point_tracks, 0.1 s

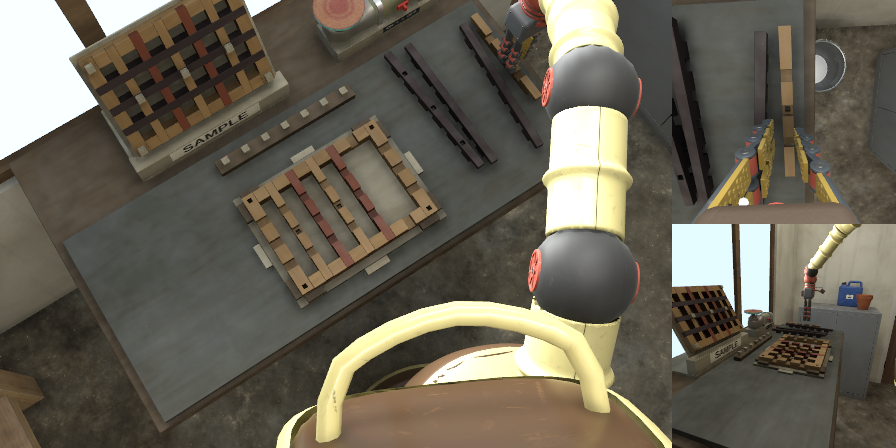R 350 -328 1541, 0 29 96, 84 -52 16, 25. Camera 1479, -1 -28 -96
0: (529.9, 21.2, 1.426)
1: (505.8, 59.6, 1.537)
2: (524.6, 48.3, 1.544)

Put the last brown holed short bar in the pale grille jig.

0: (530.3, 23.2, 1.439)
1: (506.8, 60.7, 1.551)
2: (525.4, 49.3, 1.558)
